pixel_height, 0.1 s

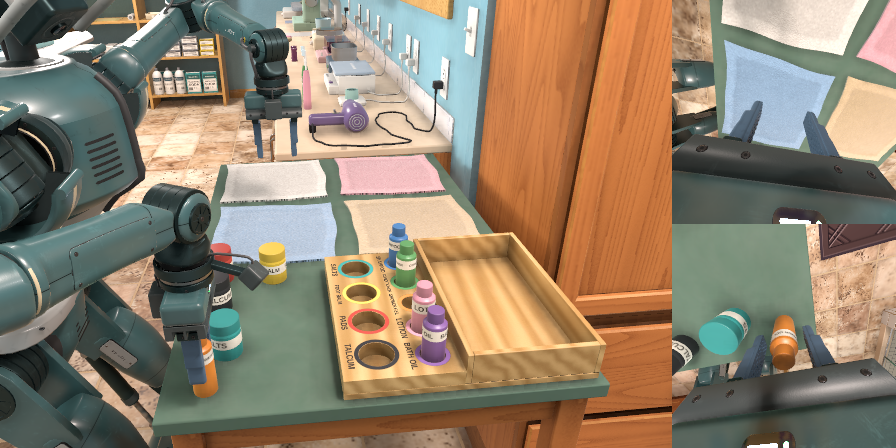R -186 467 548, -1 100 1, 10 1 -100, 52. L -130 368 1074, 0 100 0, 100 0 10, 58. Base. Camera 522, -1 45 89, 100 2 0

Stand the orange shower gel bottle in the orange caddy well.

R199357055500500500496 B500500500
